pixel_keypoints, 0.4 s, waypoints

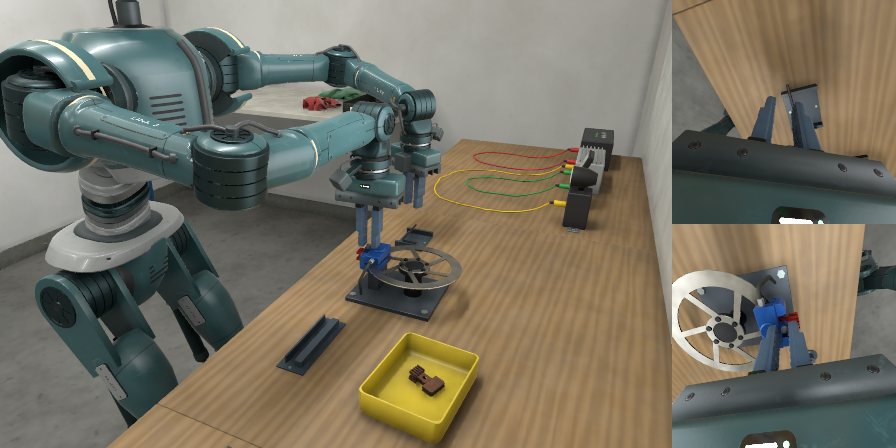R 59 27 908, 1 92 39, -91 -15 38, 13. L 170 -53 1134, 2 90 43, 58 34 -75, 22. Base. Camera 476, 0 -92 -39

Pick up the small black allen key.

R533425500540519514524524485 L577396491583476496567470489 B500500500
